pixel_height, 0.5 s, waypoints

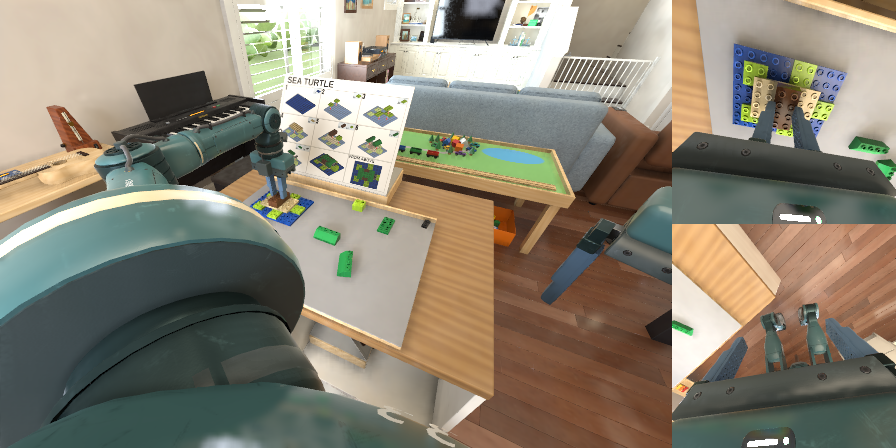R 260 218 107, 0 100 0, 61 0 -79, 110. L -167 404 625, 1 100 1, 89 -1 -45, 25. Base. Head 52 40. Camera 466, 0 64 77, 100 0 0

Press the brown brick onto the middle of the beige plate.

R629333247500500500500 L277192062499500499490 B500500500
